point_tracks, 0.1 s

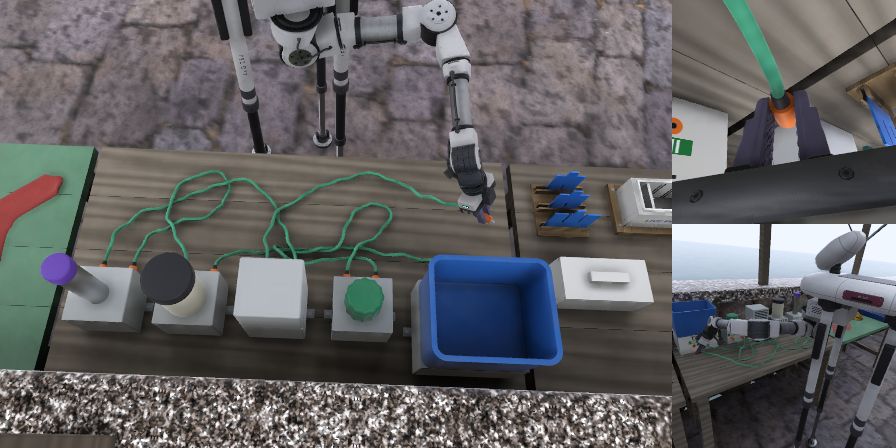R 405 -23 1353, 41 60 69, 56 -76 33, 18. Base. Camera 2139, 2 -40 -92
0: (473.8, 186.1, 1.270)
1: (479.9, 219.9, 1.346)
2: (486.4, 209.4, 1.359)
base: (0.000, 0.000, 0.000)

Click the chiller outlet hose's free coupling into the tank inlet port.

0: (477.1, 195.1, 1.252)
1: (482.0, 228.8, 1.328)
2: (486.6, 223.8, 1.334)
